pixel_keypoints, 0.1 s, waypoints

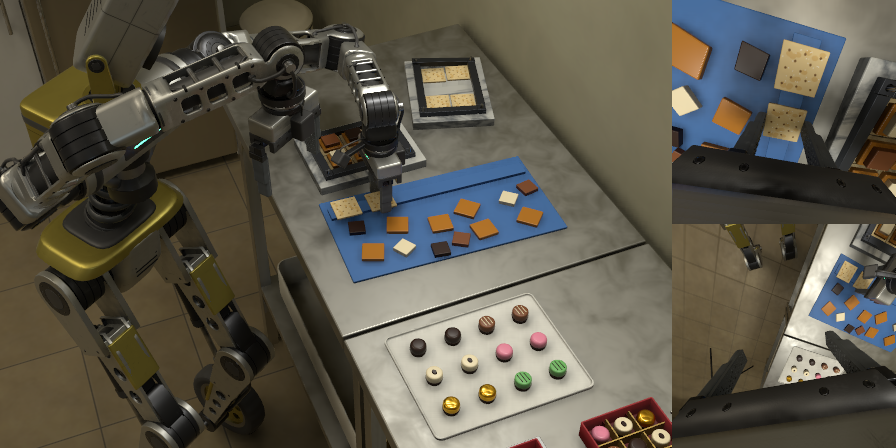R -72 -89 1569, 4 72 69, 59 -58 57, 110. L 85 -53 1939, 4 72 69, -30 -65 70, 50. Base. Camera 1329, -4 -72 -69

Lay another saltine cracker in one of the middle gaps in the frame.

R447320500 L542384499538441498548472500 B500500500
